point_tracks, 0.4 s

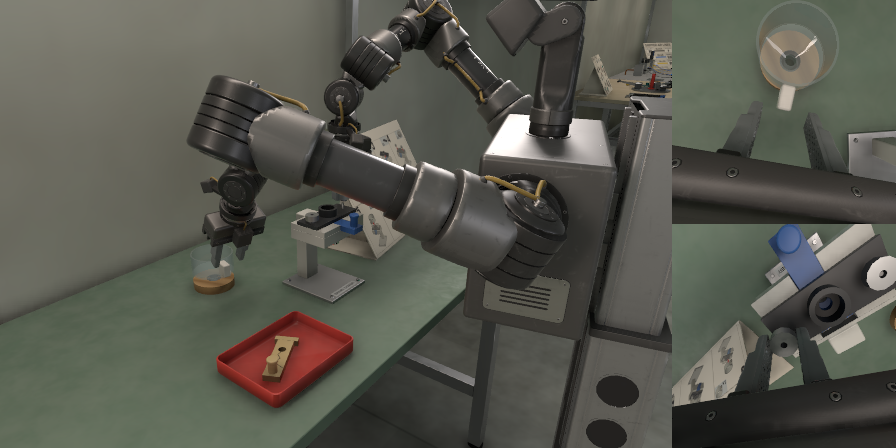R 16 -67 1132, 0 92 38, -87 19 -45, 27. L -222 68 1071, -27 70 66, 79 -23 57, 45. Camera 570, 0 -93 -38
0: (342.9, 137.5, 1.086)
1: (351.7, 190.3, 1.142)
2: (333.2, 193.7, 1.121)
10: (235.4, 214.4, 0.991)
11: (241.2, 251.7, 1.089)
12: (212.6, 260.2, 1.052)

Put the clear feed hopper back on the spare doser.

0: (341.9, 139.7, 1.087)
1: (348.6, 192.7, 1.141)
2: (334.3, 195.4, 1.124)
10: (235.3, 214.4, 0.991)
11: (241.1, 251.8, 1.089)
12: (212.4, 260.2, 1.052)
